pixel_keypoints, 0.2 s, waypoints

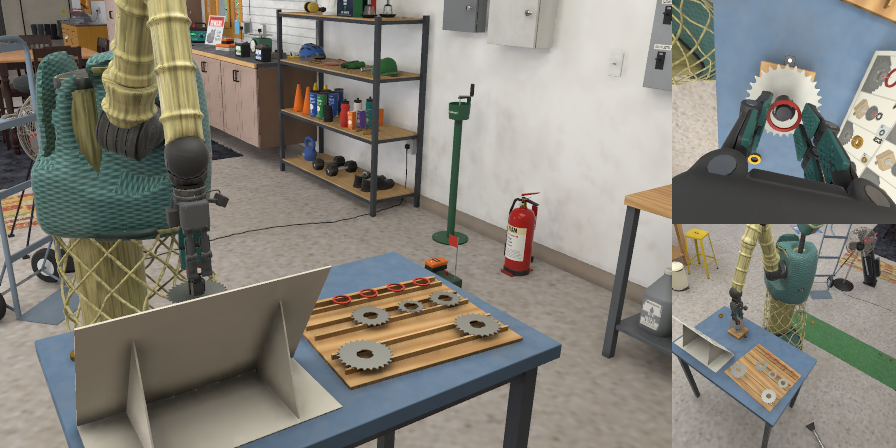R -292 84 1341, 0 94 35, 44 31 -84, 40. Base. Camera 716, 1 -94 -35

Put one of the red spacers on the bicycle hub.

R355483501356557498362570504 B500500500
